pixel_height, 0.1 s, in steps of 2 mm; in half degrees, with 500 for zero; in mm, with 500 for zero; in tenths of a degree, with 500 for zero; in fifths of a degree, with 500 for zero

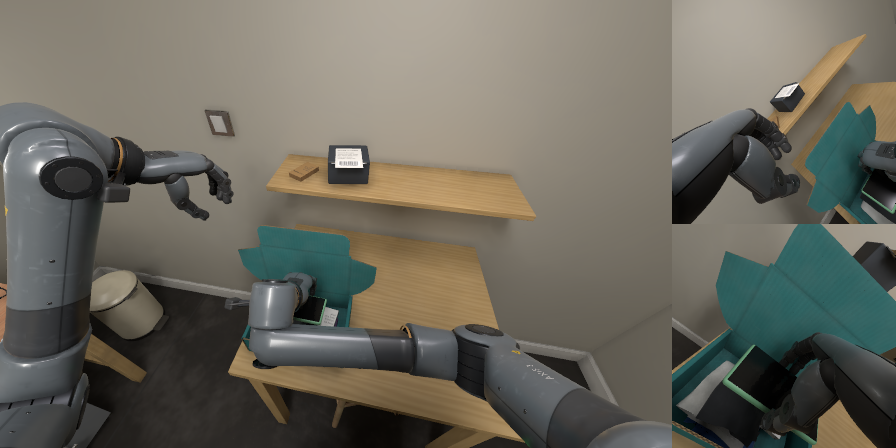R -102 573 336, 1 100 1, 19 -1 98, 65, tips 17 6 124, 27 87 125, 6 87 124, -16 87 121. L -230 288 375, 12 98 17, -55 21 -81, 31, tips 17 -23 123, 26 -71 125, 6 -71 125, -15 -71 121. Base. Head 0 42. Camera 1519, 0 67 74, 100 0 0

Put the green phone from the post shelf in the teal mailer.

R288303466500500500485t502520499i499488499m500495499r500498500 L212203616500500500499t500500500i500500500r500500500 B500500500 E499500
